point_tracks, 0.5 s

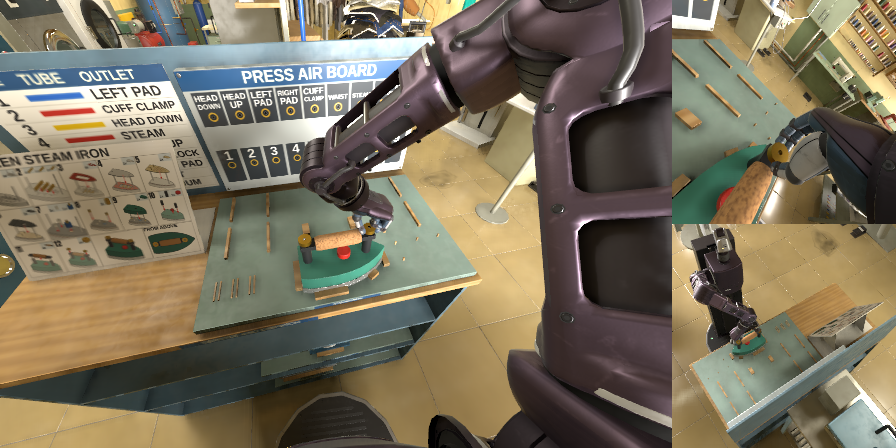R 72 7 480, 0 68 73, 96 -22 20, 19, tips 10 24 104, 20 55 105, 5 55 105, -9 36 47, -18 35 43. Base. Head -6 47. Camera 520, 0 -68 -73
0: (375.8, 180.6, 0.392)
1: (360.0, 228.5, 0.476)
2: (376.7, 224.5, 0.484)
3: (0.010, 0.024, 0.104)
4: (0.020, 0.055, 0.105)
5: (0.005, 0.055, 0.105)
6: (-0.009, 0.036, 0.047)
7: (-0.018, 0.035, 0.043)
base: (0.000, 0.000, 0.000)
head: (-0.105, 0.821)

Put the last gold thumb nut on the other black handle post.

0: (375.6, 181.0, 0.393)
1: (356.2, 229.6, 0.476)
2: (380.2, 223.9, 0.487)
3: (0.011, 0.014, 0.104)
4: (0.020, 0.064, 0.105)
5: (0.005, 0.064, 0.105)
6: (-0.009, 0.036, 0.048)
